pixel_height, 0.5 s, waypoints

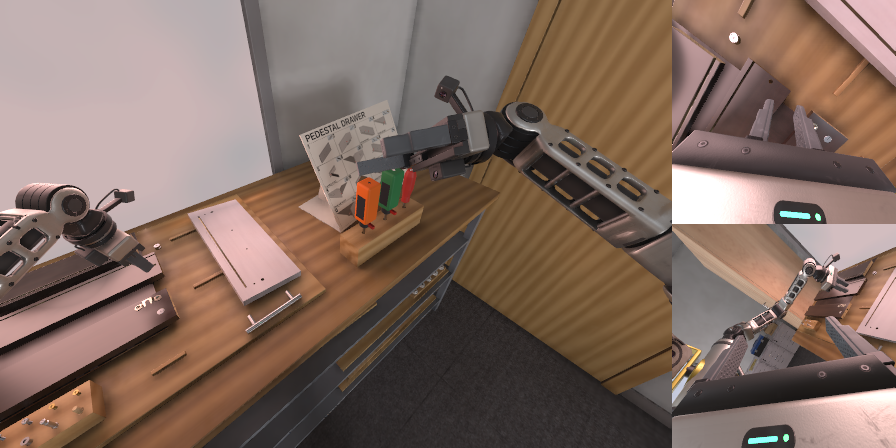R 54 160 312, -96 8 -25, -15 64 76, 110. L -436 443 373, 1 97 25, 90 10 -43, 29. Base. Camera 540, 0 66 75, 100 0 0

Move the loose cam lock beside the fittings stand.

R376158380500500500501 L143239092533442493500 B500500500
